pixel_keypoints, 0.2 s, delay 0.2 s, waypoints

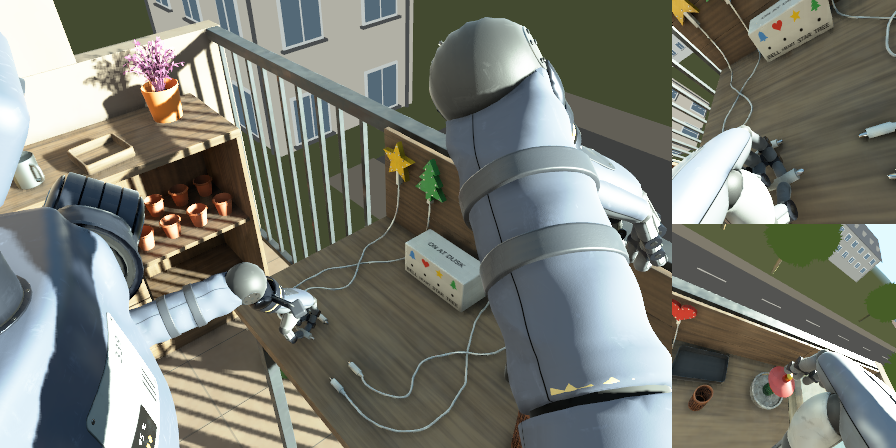R 212 29 493, 8 79 61, 98 -19 12, 96, tips 15 -12 123, 21 106 124, 4 106 125, -13 107 122, -28 104 102. L -67 229 1084, 8 86 50, -60 44 -66, 0, tips 18 -37 105, 19 -57 107, 7 -44 66, -10 -40 58, -21 -40 53. Base. Camera 1638, -7 -79 -61

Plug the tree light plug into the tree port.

R757374500670563500785527500 L516561525524650485523642497t502483490i503516489m500499497r500499498l500499498 B500500500
